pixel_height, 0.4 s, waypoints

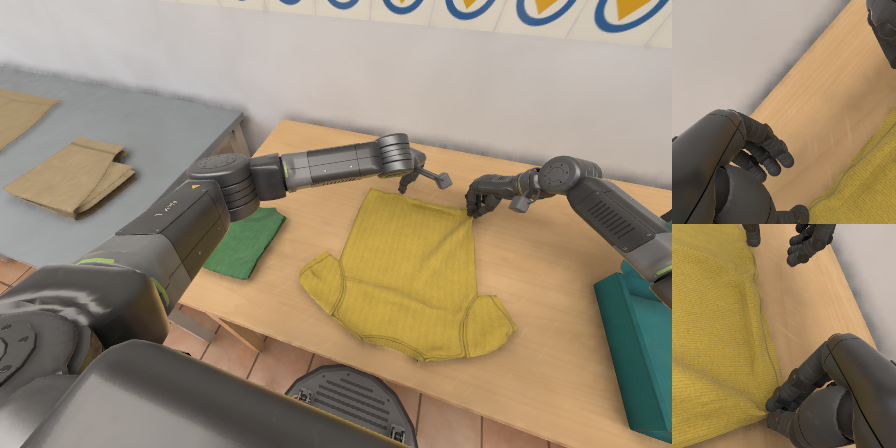R 349 539 432, 0 100 0, -58 0 81, 0, tips 14 39 125, 21 49 125, 5 50 126, -12 47 122, -28 49 109. L 182 501 503, 5 99 16, -57 16 -81, 36, tips 15 -21 124, 21 -72 125, 4 -72 125, -12 -72 122, -28 -74 109. Base. Head 18 51. Camera 565, -1 80 59, 100 2 0

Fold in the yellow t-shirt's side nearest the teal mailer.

R472211026500500500501t505534483i498481491m499491494r500500500l500500500 L405183096498518504499t500500500i500500500m500500500r500500500l500499500 B500500500
